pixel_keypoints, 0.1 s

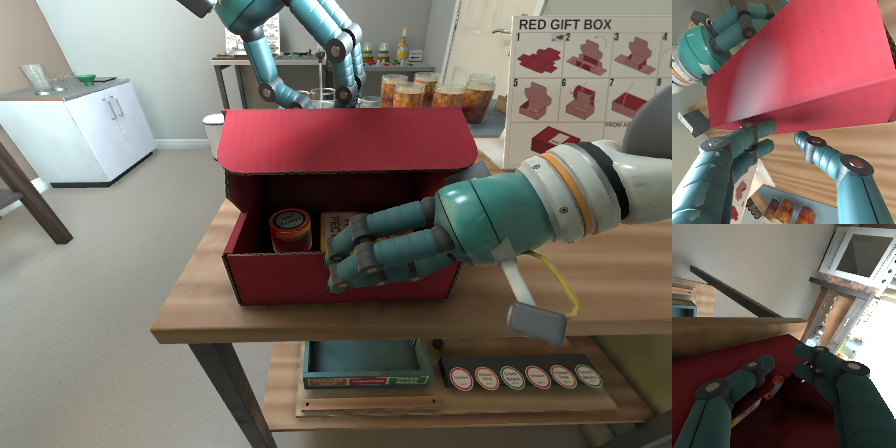R 15 44 245, -81 39 44, -57 -33 -75, 19, tips 0 -19 145, 12 18 146, -12 18 146. L -8 -118 270, 51 68 53, -78 11 61, 20, tips 0 20 146, 12 -16 146, -12 -18 147. Base. Head -4 37. Camera 258, 0 -80 -60

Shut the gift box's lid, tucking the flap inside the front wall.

R654493502527577508502564494t500499500i500500500m500501500 L408133488474347495509322484t500500500i500497501m500500500 B500500500
